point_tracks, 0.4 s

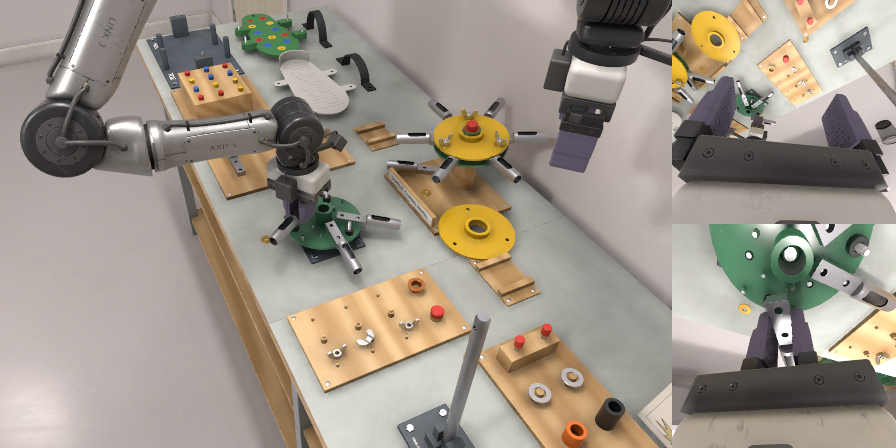R -62 -24 1007, 0 74 68, 87 34 -37, 18. L 280 -105 674, 0 73 68, -37 63 -68, 94. Base. Camera 756, 0 -73 -68
0: (296.5, 153.9, 0.926)
1: (290.5, 206.1, 1.014)
2: (308.6, 213.2, 1.000)
10: (606.0, 36.0, 0.593)
11: (568.3, 160.3, 0.635)
12: (576.8, 109.6, 0.713)
base: (0.000, 0.000, 0.000)

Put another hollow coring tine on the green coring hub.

0: (301.0, 170.2, 0.939)
1: (299.0, 222.6, 1.023)
2: (308.0, 226.9, 1.014)
10: (605.7, 36.0, 0.593)
11: (568.0, 160.1, 0.636)
12: (576.5, 109.5, 0.714)
